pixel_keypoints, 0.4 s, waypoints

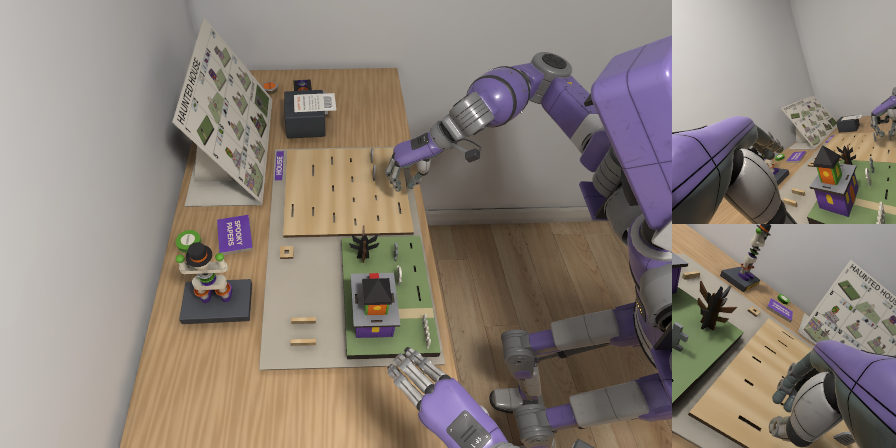R 160 -93 1095, -6 62 79, -100 -3 -5, 14, tips 15 32 124, 23 61 126, 6 61 126, -10 40 66. L 140 228 658, -10 6 99, 68 73 2, 96, tips 15 12 123, 21 -106 124, 4 -106 125, -13 -107 122. Base. Camera 887, 0 -62 -78

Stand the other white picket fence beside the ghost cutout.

R569342581566398574553398575t500501500i500500500m500500500r500500500 L631785500626786500570696500 B500500500
